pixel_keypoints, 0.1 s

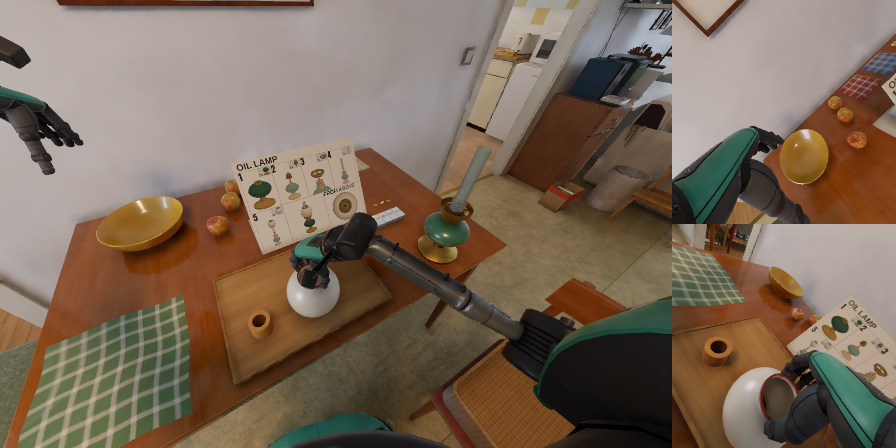R -59 122 566, -1 72 70, -79 -44 43, 64, tips 15 7 125, 21 86 125, 4 87 125, -13 80 122, -28 82 109. L -535 -138 459, -1 72 69, 34 66 -67, 96, tips 15 12 123, 21 -106 124, 4 -106 125, -13 -107 122, -28 -104 102. Base. Head -15 41. Camera 628, 1 -72 -70

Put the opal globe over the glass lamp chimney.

R471510461486575471464552463t502530496i499482499m501489499r500497500l500499500 L167289500 B500500500
